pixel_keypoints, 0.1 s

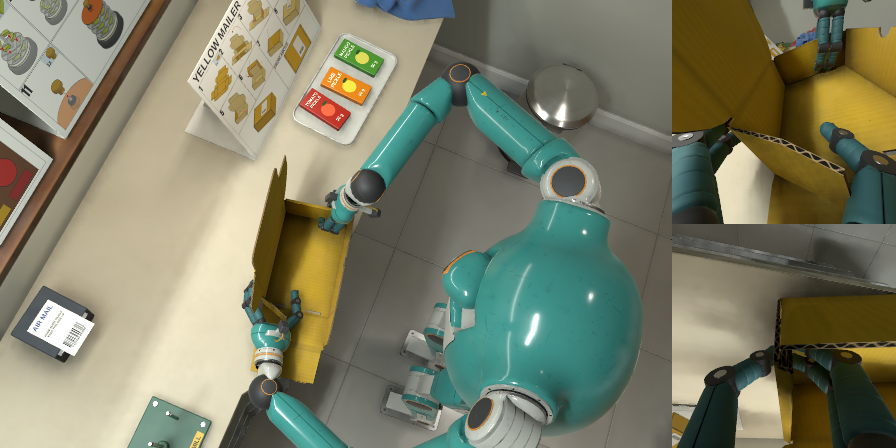R -19 -17 1649, -36 26 89, -17 93 -34, 4, tips 0 -10 143, 12 11 145, -12 10 145. L -138 150 1570, 3 -85 53, 86 29 41, 82, tips 0 49 145, 12 -50 146, -12 -50 147. Base. Camera 2390, 9 -33 -94

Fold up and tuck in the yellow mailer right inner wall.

R513459506491484501490493501t500516492i500489495m500488495 L435674509463613515415590507t500525495i500500500m500500500 B500500500
